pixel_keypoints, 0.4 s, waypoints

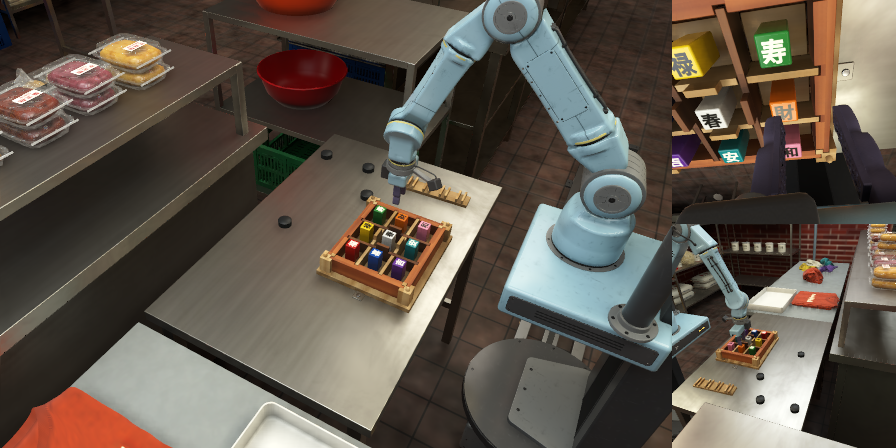R 149 -63 1313, -2 75 66, 41 -60 69, 34. Camera 938, 3 -75 -66

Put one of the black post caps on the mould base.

R540384604537452595535429601
